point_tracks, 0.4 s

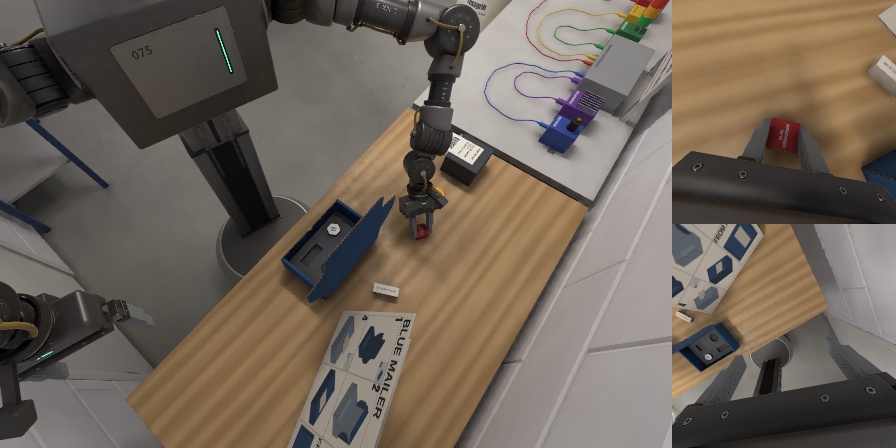R -322 168 461, 2 44 90, -85 48 -22, 110. L 254 20 989, 17 83 54, -95 28 -12, 37. Base. Camera 927, -2 -44 -90
0: (29.4, 332.0, 0.353)
1: (147.9, 319.0, 0.475)
2: (53.6, 371.8, 0.447)
10: (419.1, 194.4, 0.925)
11: (411.8, 232.4, 0.985)
12: (429.5, 227.0, 0.992)
base: (0.000, 0.000, 0.000)

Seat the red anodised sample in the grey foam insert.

0: (29.4, 331.7, 0.353)
1: (147.9, 318.9, 0.475)
2: (53.6, 371.7, 0.447)
10: (420.1, 191.5, 0.913)
11: (414.4, 229.6, 0.975)
12: (429.0, 225.1, 0.980)
